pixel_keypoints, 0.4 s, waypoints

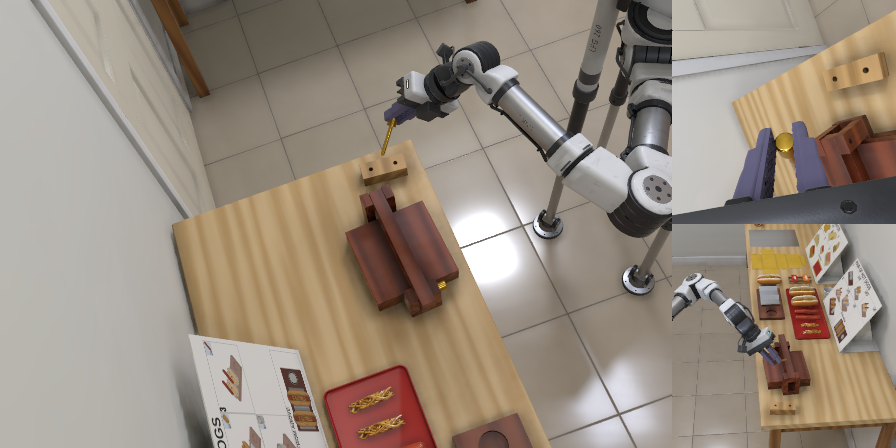R 116 -211 1463, -56 30 77, 83 18 53, 16. Base. Camera 1456, -14 -45 -88

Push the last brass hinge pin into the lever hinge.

R609307511568352515577361505 B500500500
